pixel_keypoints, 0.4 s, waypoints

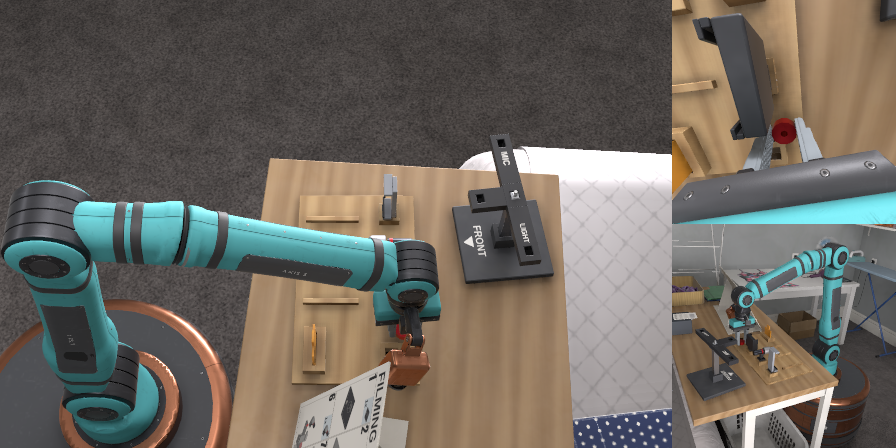R 123 190 1565, 2 51 86, 100 -9 3, 31. Camera 1482, -2 -51 -86

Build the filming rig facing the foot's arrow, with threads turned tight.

R600557440582612443605602446
